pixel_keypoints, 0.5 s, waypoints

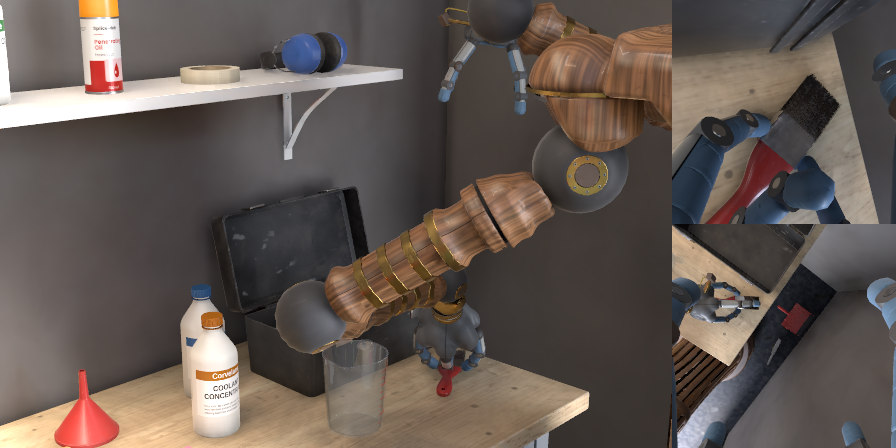R 313 -273 2012, -14 95 28, 81 -5 58, 195, tips 0 -110 179, 109 0 179, 0 109 179, -109 0 179. L 237 287 1974, 12 64 76, 15 -76 63, 69, tips 0 115 178, 33 0 185, 0 26 114, -33 0 185. Camera 1708, -1 -97 -26

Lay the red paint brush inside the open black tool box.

R656223500608305500680309500 L610661502613684500610734502t500500500i487499497m500500500r514499497
